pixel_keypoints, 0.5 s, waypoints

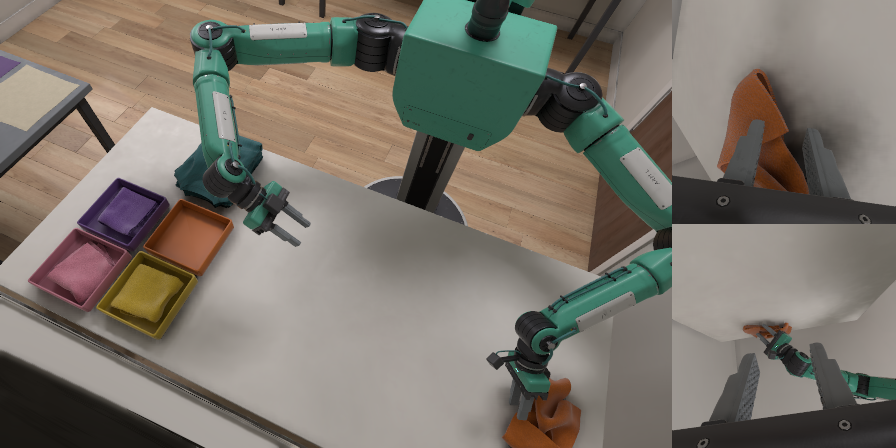R -84 19 926, 73 57 37, 38 -79 48, 44. L 429 431 943, -4 94 34, -1 -34 94, 34. Base. Camera 1049, 4 -50 -86

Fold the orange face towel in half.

R422465500 L690719496 B500500500
